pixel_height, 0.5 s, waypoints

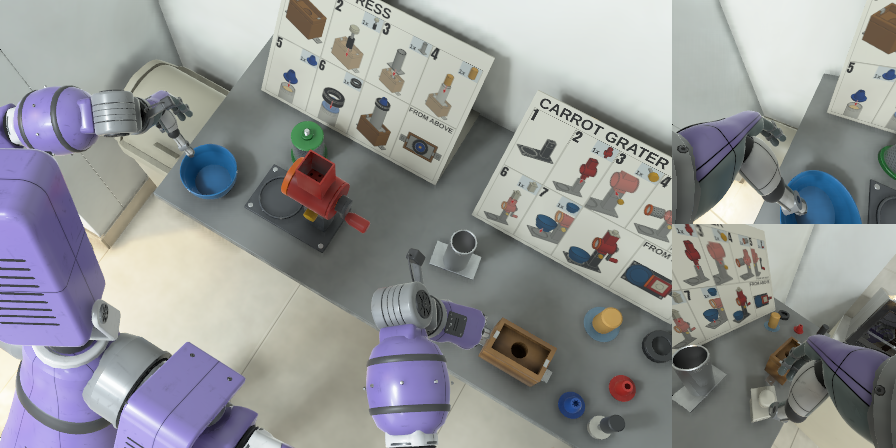R 184 1234 276, -1 98 21, 96 7 -27, 42, tips 15 18 124, 24 75 125, 6 75 125, -10 40 66. L -304 1272 654, 43 89 -18, 22 -29 -93, 87, tips 15 4 124, 24 -98 125, 7 -98 126, -10 -41 66. Base. Camera 1369, -1 94 34, 100 1 0

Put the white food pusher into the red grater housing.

R449319091500500500501t501500500i500500500m500501500r500500501 L185131098500500500455t500477500i500524500m500523500r500500500 B500500500
